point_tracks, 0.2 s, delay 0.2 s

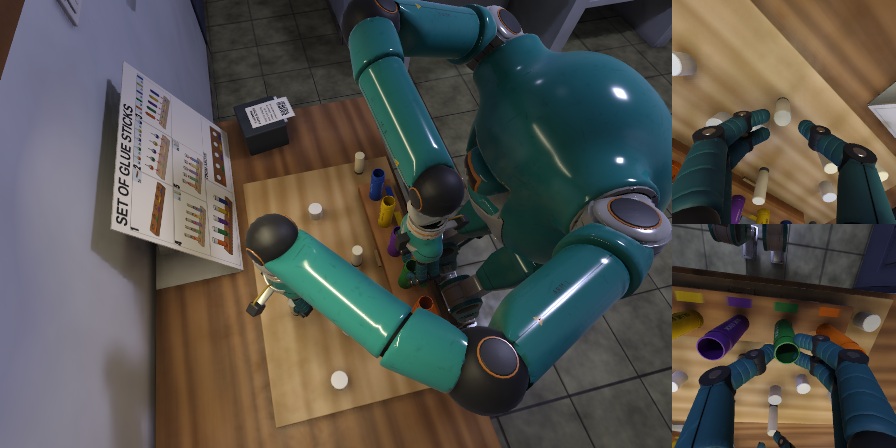R 144 78 710, 2 53 85, 38 78 -49, 17, tips 0 -17 144, 12 18 146, -12 17 146. L -84 137 706, 1 49 87, -79 -53 30, 31, tips 0 25 145, 12 -23 146, -12 -23 146. Base. Camera 780, -1 -49 -87
0: (421.3, 232.3, 0.608)
1: (405.6, 255.9, 0.719)
2: (415.0, 272.1, 0.701)
3: (0.000, -0.017, 0.144)
4: (0.012, 0.018, 0.146)
5: (-0.012, 0.017, 0.146)
10: (282.7, 271.2, 0.601)
11: (280.8, 287.5, 0.713)
12: (301.1, 303.1, 0.698)
13: (0.000, 0.025, 0.145)
14: (0.012, -0.023, 0.146)
15: (-0.012, -0.023, 0.146)
base: (0.000, 0.000, 0.000)

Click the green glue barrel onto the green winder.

0: (421.3, 232.2, 0.607)
1: (407.5, 258.2, 0.716)
2: (413.2, 268.1, 0.705)
3: (0.000, 0.001, 0.137)
4: (0.012, 0.004, 0.141)
5: (-0.012, 0.003, 0.141)
10: (282.1, 271.8, 0.601)
11: (280.4, 287.9, 0.714)
12: (300.7, 303.5, 0.698)
13: (0.000, 0.024, 0.145)
